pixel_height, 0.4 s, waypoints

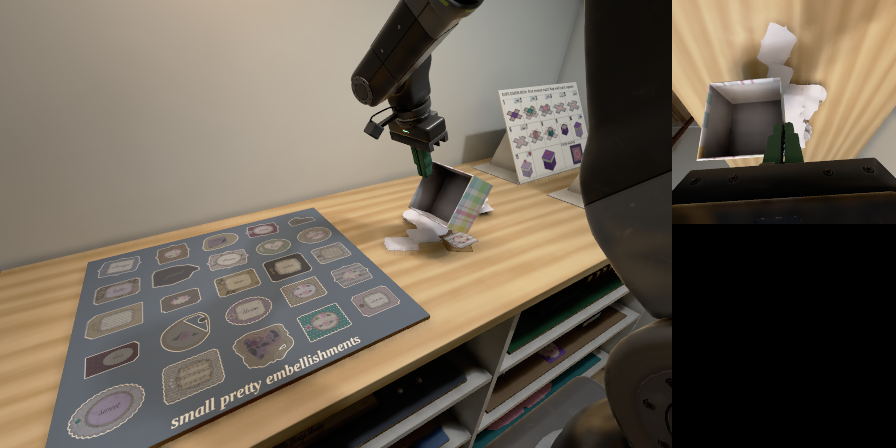R 183 236 646, 33 92 20, -52 0 85, 2. Base. Camera 403, -1 49 87, 100 1 0

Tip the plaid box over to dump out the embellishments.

R427178161468498551498 B500500500
